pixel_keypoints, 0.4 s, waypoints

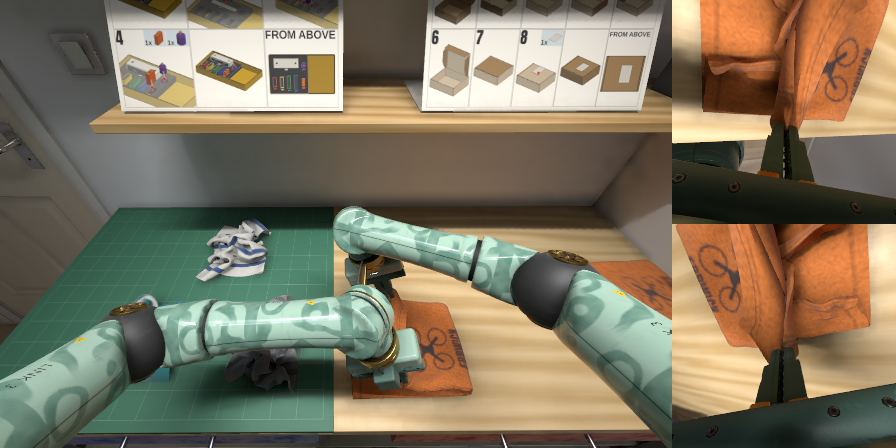R 114 151 631, 39 68 62, -92 29 26, 2. L 112 269 505, 39 68 62, 92 -28 -27, 4. Base. Head 0 43. Camera 1408, 0 -73 -68

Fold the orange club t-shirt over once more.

R520561518551601504539607511 L523691525561726507547731515 B500500500 E500500
